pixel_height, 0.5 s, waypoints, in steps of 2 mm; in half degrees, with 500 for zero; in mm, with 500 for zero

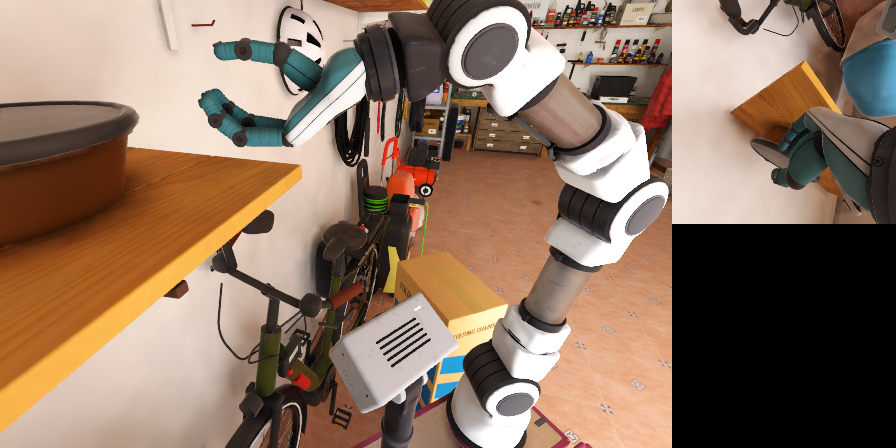R -111 27 352, -94 -34 1, -34 94 2, 28, tips 15 25 124, 21 68 125, 4 68 125, -12 69 122. Camera 1666, 0 48 88, 100 1 0

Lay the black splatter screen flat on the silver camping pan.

R280055829500500500500t500500500i500500500m500501500r500501500
